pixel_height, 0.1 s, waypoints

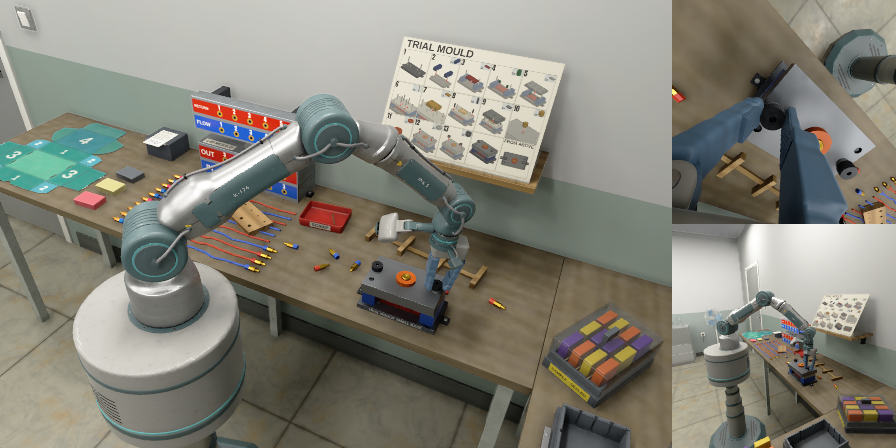R 263 940 1008, -9 100 -1, -100 -9 3, 27. Camera 1059, 1 60 80, 100 -2 0

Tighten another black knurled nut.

R431282120501533500491
